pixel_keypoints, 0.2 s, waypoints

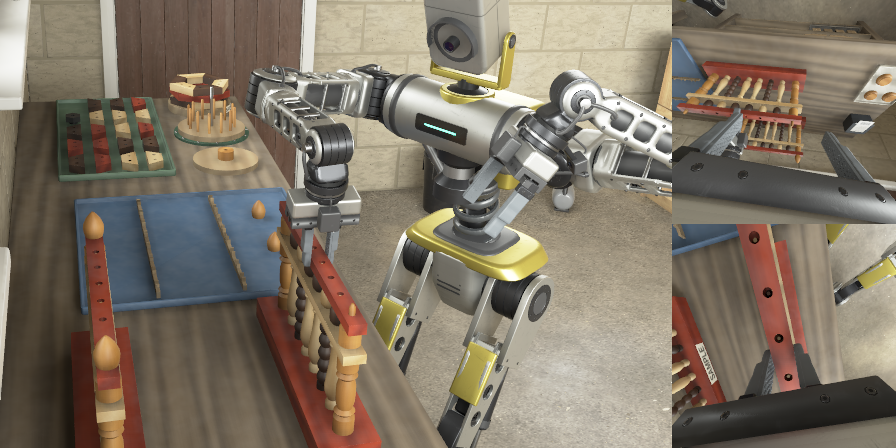R -30 53 1458, -10 83 54, 96 -7 28, 28. L 215 -21 1298, -58 76 29, 11 43 -90, 110. Base. Camera 918, 6 -90 -43

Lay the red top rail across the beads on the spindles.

R488455500463550499499545502 L697382500 B500500500
